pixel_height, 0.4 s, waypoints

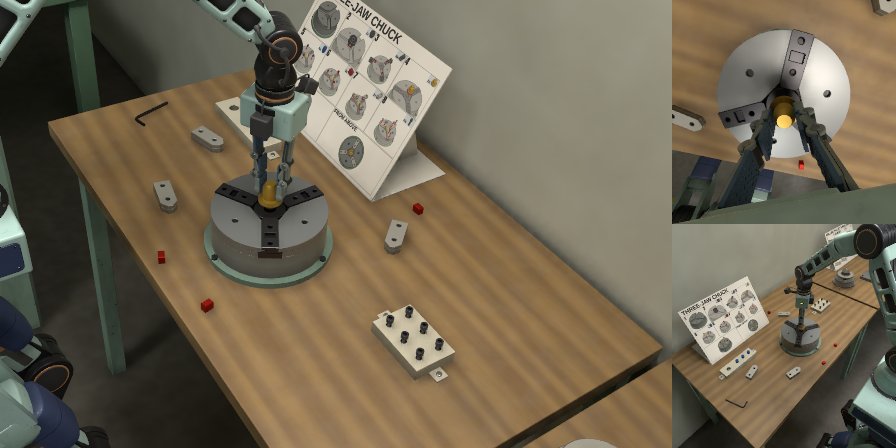R -38 909 1128, 0 100 0, 90 0 -44, 28. Base. Camera 1049, 5 66 75, 100 -8 0

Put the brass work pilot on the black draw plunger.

R271183139500500500487 B500500500
